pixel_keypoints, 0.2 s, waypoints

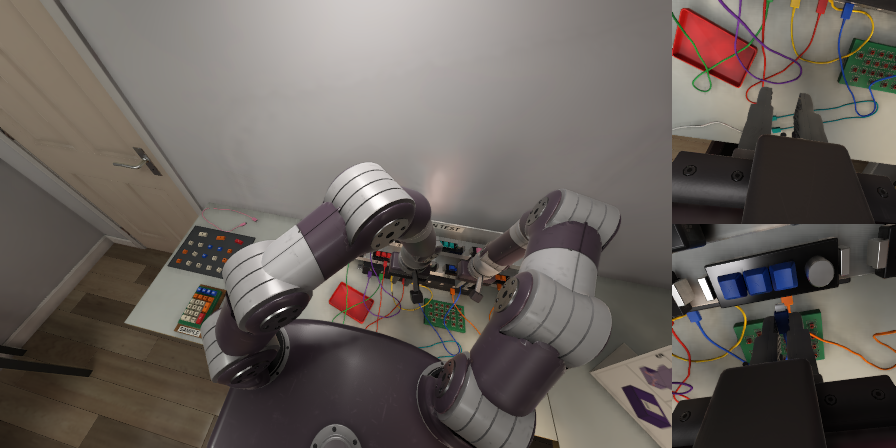R 420 199 829, 2 53 85, 97 19 -13, 11. L 189 161 719, 2 53 85, 98 18 -13, 23. Base. Camera 908, 0 -59 -81

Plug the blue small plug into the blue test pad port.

R640563509620582507626584508 L573558500571583501556578501 B500500500
